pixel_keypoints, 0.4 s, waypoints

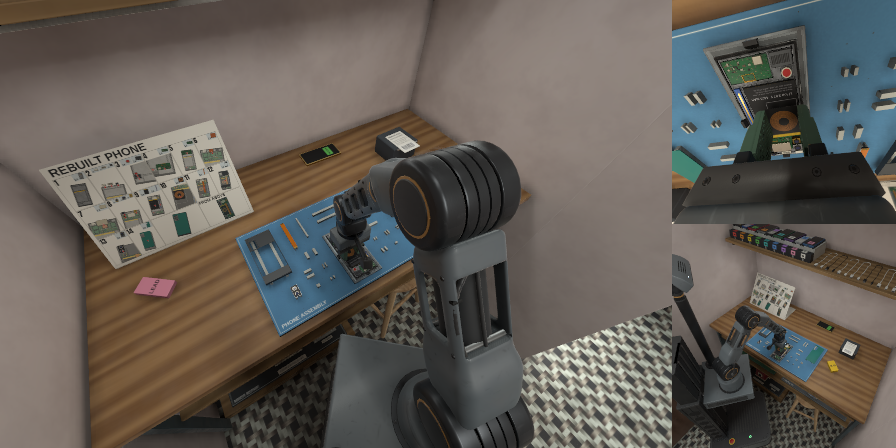R 37 74 757, 0 60 80, -86 41 -31, 33. Base. Head 10 53. Camera 696, 0 -61 -80

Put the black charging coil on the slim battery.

R514502510519534506505544509 B500500500
